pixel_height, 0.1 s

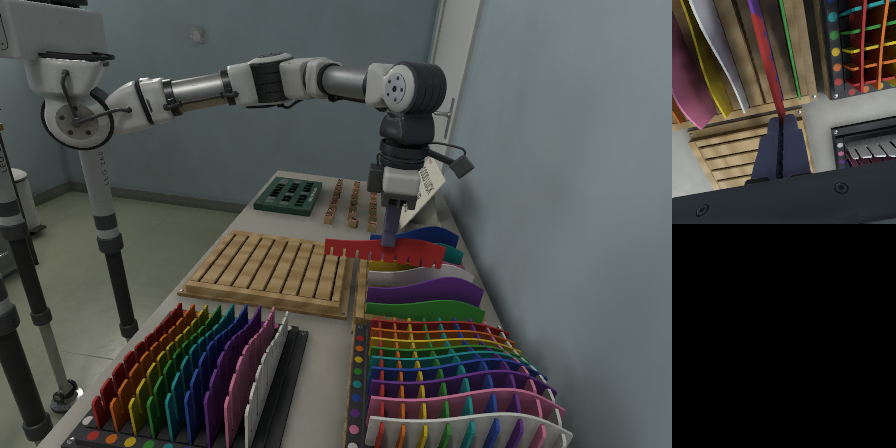R 110 261 518, 1 100 0, -10 0 -99, 2. Base. Camera 397, 4 43 90, 100 -10 0

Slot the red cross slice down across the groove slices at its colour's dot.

R348239136500500501498 B500500500
